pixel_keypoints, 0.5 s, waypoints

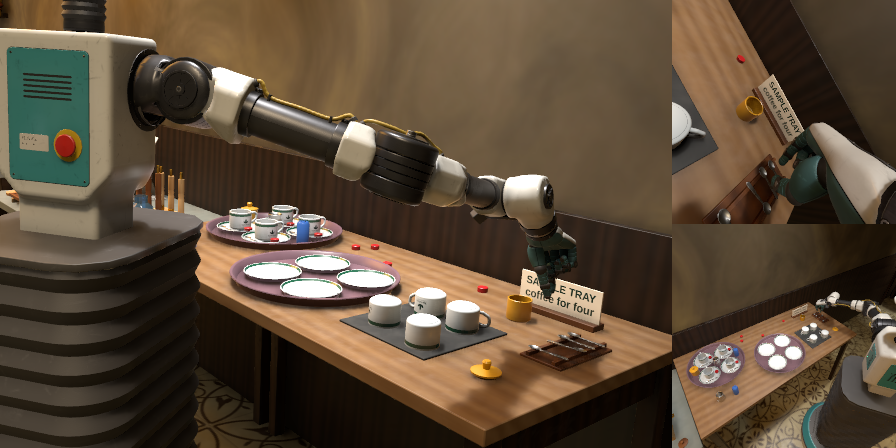R 406 123 1403, 17 98 14, 48 -20 85, 7, tips 15 31 124, 15 62 125, 6 44 74, -10 40 66, -21 39 59. Base. Camera 1320, 5 -97 -22

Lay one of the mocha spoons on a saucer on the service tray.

R722552487728650479734643481t500500500i500501500m500500500r500500500l500500500 B500500500
